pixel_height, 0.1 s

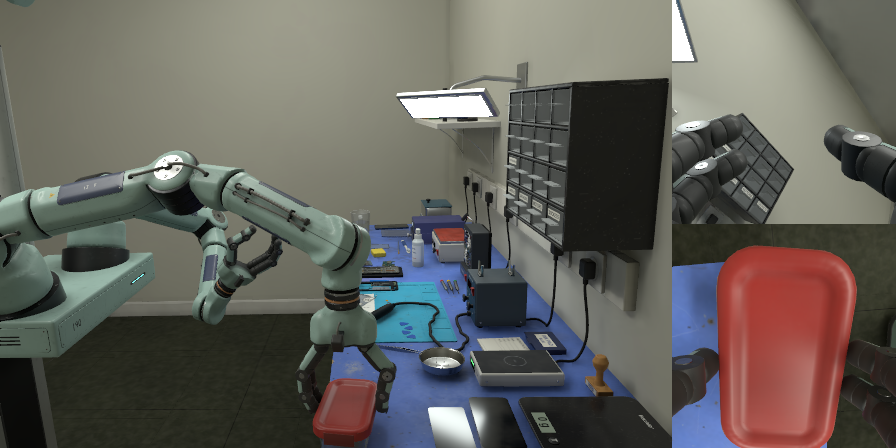R -1 499 832, 0 100 0, -98 0 19, 96, tips 0 -62 176, 15 57 178, -15 57 178. L -218 346 1427, 63 -77 -10, -69 -50 -53, 62, tips 0 43 177, 15 -41 178, -15 -41 178. Camera 572, -1 22 98, 100 4 0

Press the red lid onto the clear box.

R345391087500500500510t500494500i500507500m500507500 L262237226t500500500i500499500m500499500
